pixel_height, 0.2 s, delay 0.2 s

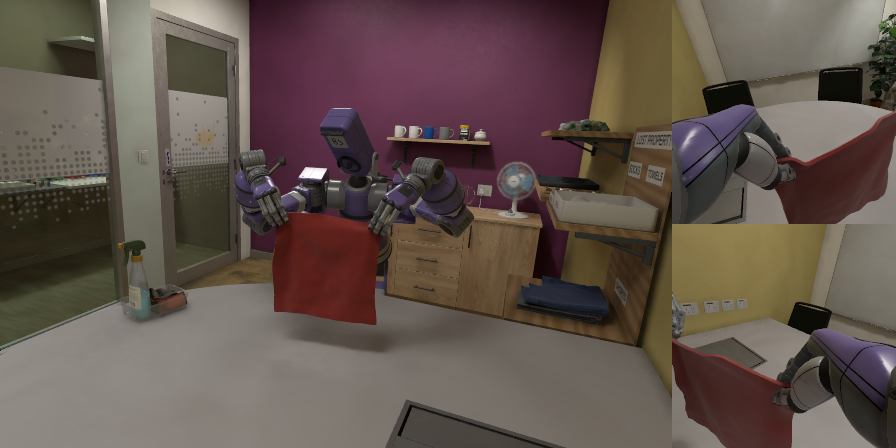R -133 241 1080, 48 86 -17, 2 -20 -98, 0, tips 14 39 125, 22 50 126, 4 48 126, -13 47 122. L 112 240 1035, -49 87 3, 35 17 92, 0, tips 15 -39 124, 22 -52 126, 4 -51 127, -12 -47 122. Base. Camera 617, 1 22 97, 100 -4 0

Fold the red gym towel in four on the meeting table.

R282232336500500500501t506541477i496476487m502487492r500500500 L373240338500500500500t506459477i497527486m502515491r500499500 B500500500
